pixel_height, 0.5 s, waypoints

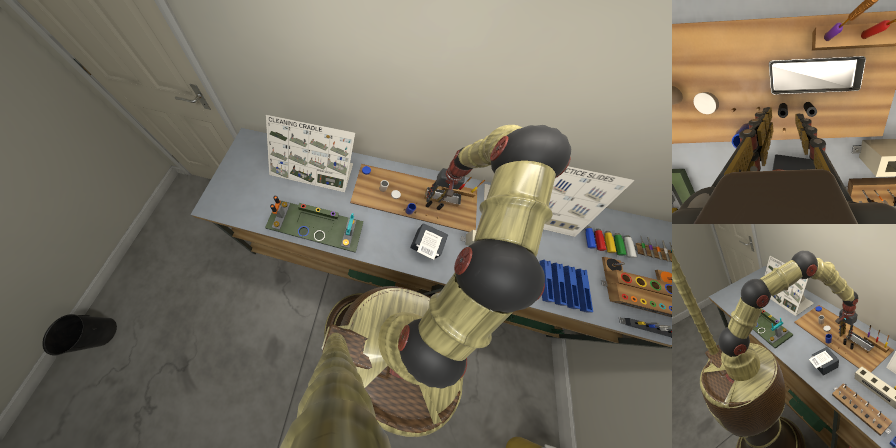R 462 918 521, -1 100 0, 96 1 -27, 37. Base. Camera 1016, 0 92 39, 100 0 0

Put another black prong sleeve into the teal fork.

R430201047500500500472 B500500500
